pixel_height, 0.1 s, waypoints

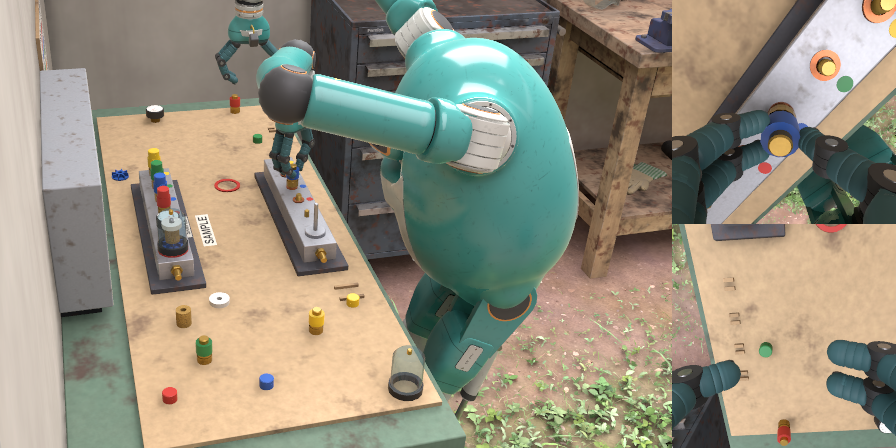R -158 772 1873, -1 100 0, -96 -1 -27, 54, tips 0 -36 134, 12 34 134, -12 35 134. L -48 867 1647, 0 100 0, 61 0 79, 17, tips 0 17 146, 12 -18 146, -12 -17 146. Base. Camera 973, 2 52 85, 100 -5 0

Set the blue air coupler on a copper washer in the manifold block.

R248078201500499501501t500500499i500500500m500501500 L292166106500610500485t500484493i500512496m500512496 B500500500
